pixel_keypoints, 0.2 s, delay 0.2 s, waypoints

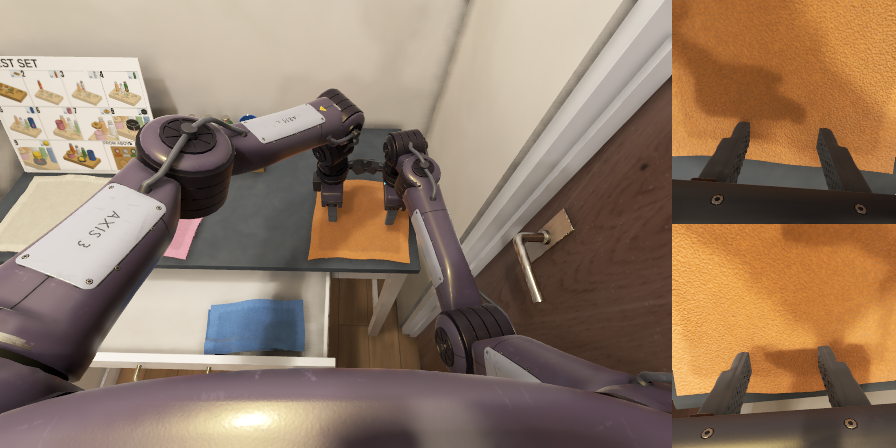R 134 -36 779, 0 54 84, 5 -84 54, 57. L -7 -44 782, 0 54 84, -5 84 -54, 57. Base. Head 0 57. Camera 1487, 0 -54 -84

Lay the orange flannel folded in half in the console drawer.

R558438530 L497433532497497528497461527 B500501500 E503499
